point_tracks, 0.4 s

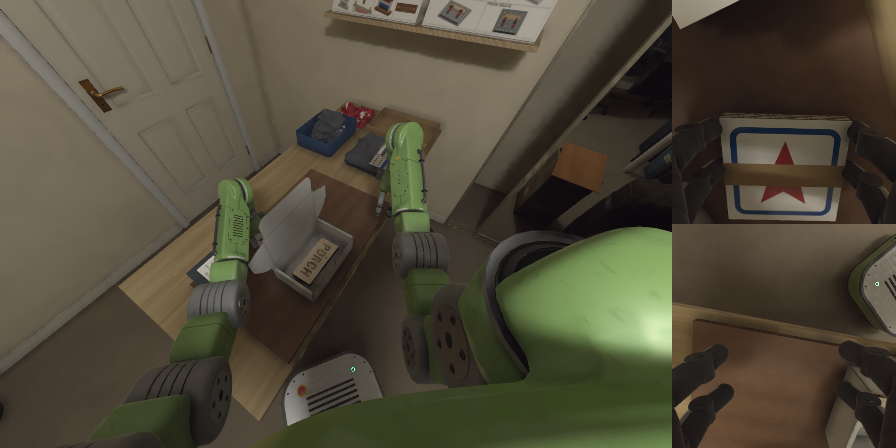R 178 -72 786, 0 59 81, -34 76 -56, 86, tips 18 -51 147, 18 51 146, -18 52 146, -18 -51 146. L -283 61 834, 0 59 81, -53 -69 50, 93, tips 18 55 147, 18 -54 147, -18 -54 147, -18 55 147. Base. Camera 1542, 0 -59 -81
0: (392.7, 176.6, 0.689)
1: (388.8, 192.3, 0.815)
2: (382.3, 213.7, 0.756)
3: (0.018, -0.051, 0.147)
4: (0.018, 0.051, 0.146)
5: (-0.018, 0.052, 0.146)
6: (-0.018, -0.051, 0.146)
10: (249.0, 220.1, 0.736)
11: (253.7, 228.6, 0.862)
12: (264.6, 250.7, 0.805)
13: (0.018, 0.055, 0.147)
14: (0.018, -0.054, 0.147)
15: (-0.018, -0.054, 0.147)
16: (-0.018, 0.055, 0.147)
base: (0.000, 0.000, 0.000)

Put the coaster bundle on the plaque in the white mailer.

0: (393.0, 176.7, 0.688)
1: (389.0, 192.4, 0.814)
2: (382.5, 213.9, 0.755)
5: (-0.018, 0.051, 0.146)
10: (226.7, 224.0, 0.637)
11: (231.5, 233.8, 0.755)
12: (248.0, 253.4, 0.721)
13: (0.018, 0.032, 0.147)
14: (0.018, -0.014, 0.142)
15: (-0.018, -0.014, 0.142)
16: (-0.018, 0.013, 0.142)
